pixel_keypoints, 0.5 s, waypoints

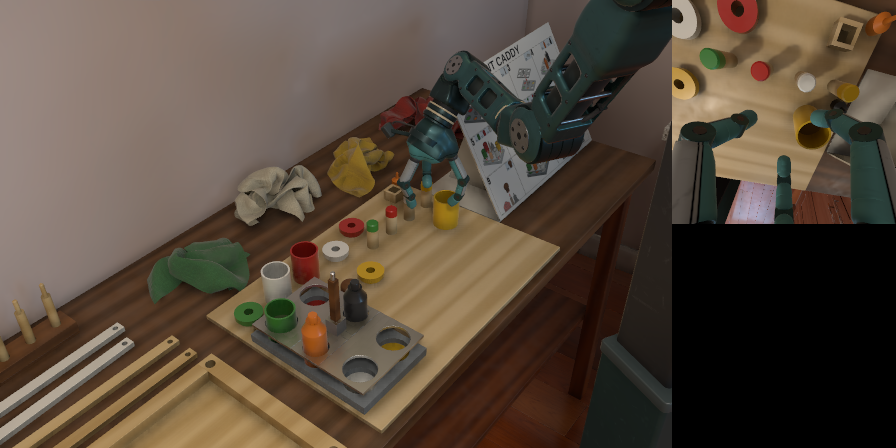R 184 -59 1403, 4 81 58, 85 -34 41, 71, tips 0 -44 153, 38 22 153, -38 22 152. Base. Camera 887, -5 -81 -59

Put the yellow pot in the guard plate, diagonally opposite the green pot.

R613366520590458519628434519t500499500i501501500m500500500 B500500500
